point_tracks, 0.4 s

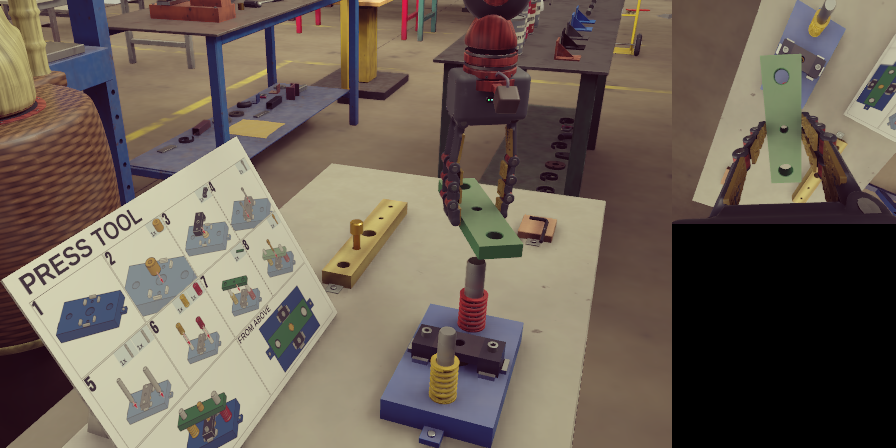R 189 -27 904, 1 90 44, -100 5 -8, 53. Base. Camera 567, -1 -90 -44
0: (484.2, 116.1, 0.850)
1: (503.1, 201.7, 0.907)
2: (449.4, 204.5, 0.900)
base: (0.000, 0.000, 0.000)

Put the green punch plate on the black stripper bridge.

0: (478.8, 124.9, 0.767)
1: (497.4, 222.6, 0.813)
2: (444.1, 218.1, 0.826)
